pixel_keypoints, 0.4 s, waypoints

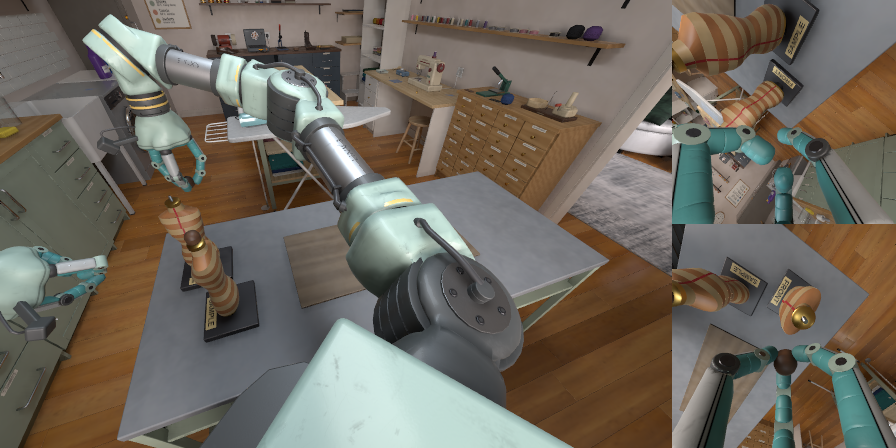R -332 -94 549, 0 74 67, -35 -63 70, 20, tips 0 -17 146, 16 10 146, -16 9 147. L -421 93 430, 10 14 98, -13 98 -13, 9, tips 0 0 147, 17 -9 108, -16 -10 108. Base. Head -59 42. Camera 602, 0 -74 -67

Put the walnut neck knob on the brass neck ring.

R296356476326443489328434471t500510496i486494493m515491491 L160587499257592499262563500t500500500i500500500m500500500 B500500500
